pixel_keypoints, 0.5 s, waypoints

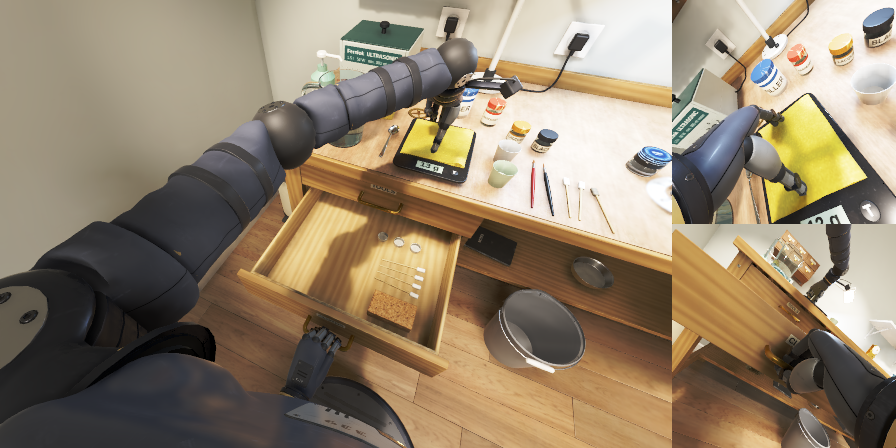R -38 258 623, 29 -8 95, 28 -95 -16, 0, tips 15 46 121, 21 52 126, 4 46 123, -12 47 120, -28 58 109. L 255 -220 654, 0 60 80, -42 72 -54, 96, tips 15 12 123, 23 -106 124, 6 -106 125, -10 -40 67, -21 -39 61. Camera 672, 0 -61 -79

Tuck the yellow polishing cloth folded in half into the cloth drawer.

R461709497482670498484659498t504521490i498479491m501495498r500500500l501498500 L619295506596388507607349505t500500500i500500500m500500500r500500499l500500499
